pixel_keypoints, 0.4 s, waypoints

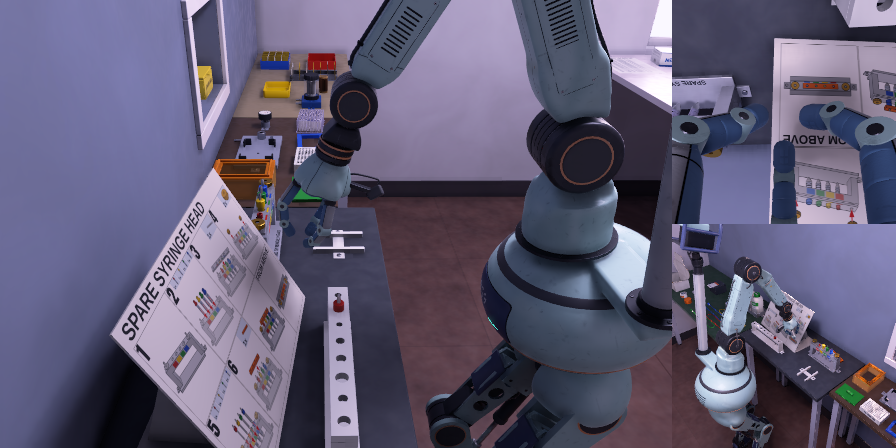R -56 15 981, -33 82 47, -49 27 -83, 27, tips 0 -22 147, 18 11 146, -18 11 147. Base. Camera 1452, 1 -87 -49

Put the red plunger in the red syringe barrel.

R502483404506571413493592412t500500500i500500500m500500500 B500500500
